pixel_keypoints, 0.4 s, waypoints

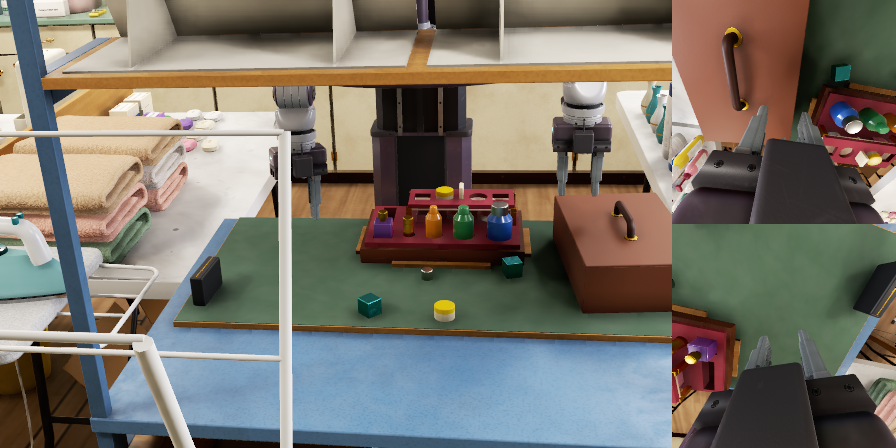R -63 -19 1594, 4 95 31, -96 12 -24, 41. L 425 -65 1551, 5 91 41, -98 -2 18, 45. Base. Camera 750, -6 -91 -40

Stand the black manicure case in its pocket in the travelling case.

R376423471396524459363523475 L743346500 B500500500
